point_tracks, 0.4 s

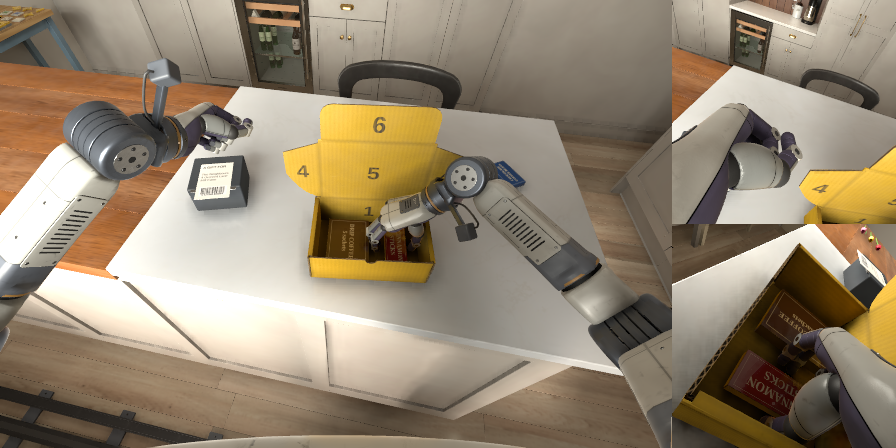R 125 46 693, 0 61 79, -100 -5 3, 59, tips 15 9 125, 24 84 125, 7 80 125, -10 40 63, -21 40 56. L -148 -147 561, 73 20 65, 31 75 -58, 0, tips 34 -64 103, 21 -42 63, 5 -40 64, -10 -38 59, -22 -37 54. Base. Head 0 52. Camera 592, 0 -62 -79
0: (402.0, 208.1, 0.598)
1: (411.0, 244.9, 0.692)
2: (374.6, 243.2, 0.694)
3: (0.015, 0.009, 0.125)
4: (0.024, 0.084, 0.125)
5: (0.007, 0.080, 0.125)
6: (-0.010, 0.040, 0.063)
7: (-0.021, 0.040, 0.056)
10: (179.2, 110.0, 0.483)
11: (251.8, 143.0, 0.555)
12: (250.0, 136.2, 0.567)
13: (0.034, -0.064, 0.103)
14: (0.021, -0.042, 0.063)
15: (0.005, -0.040, 0.064)
16: (-0.010, -0.038, 0.059)
17: (-0.022, -0.037, 0.054)
base: (0.000, 0.000, 0.000)
head: (-0.001, 0.908)

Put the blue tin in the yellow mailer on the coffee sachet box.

0: (402.0, 208.1, 0.598)
1: (409.5, 244.8, 0.692)
2: (376.0, 243.3, 0.694)
3: (0.015, 0.014, 0.124)
4: (0.024, 0.080, 0.125)
5: (0.006, 0.081, 0.125)
6: (-0.010, 0.040, 0.065)
7: (-0.022, 0.040, 0.058)
10: (179.3, 110.1, 0.484)
11: (251.8, 143.0, 0.556)
12: (250.0, 136.2, 0.567)
13: (0.034, -0.066, 0.103)
14: (0.021, -0.041, 0.063)
16: (-0.011, -0.038, 0.059)
